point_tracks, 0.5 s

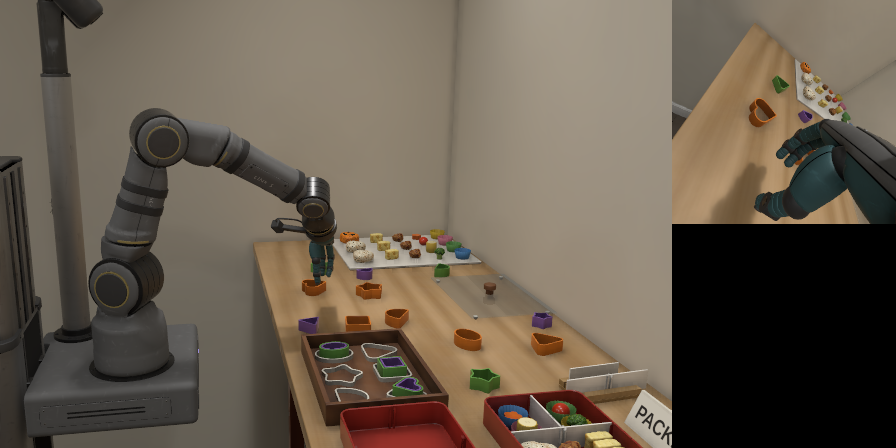R -31 108 1486, -1 97 23, 25 -22 94, 42, tips 13 12 105, 18 66 105, 4 66 105. Base. Camera 547, 1 -97 -24
0: (320.7, 218.8, 1.458)
1: (316.2, 278.3, 1.457)
2: (324.1, 269.8, 1.515)
3: (0.013, 0.012, 0.105)
4: (0.018, 0.066, 0.105)
5: (0.004, 0.066, 0.105)
base: (0.000, 0.000, 0.000)

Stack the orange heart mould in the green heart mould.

0: (314.2, 211.1, 1.574)
1: (309.0, 266.1, 1.575)
2: (319.4, 258.7, 1.631)
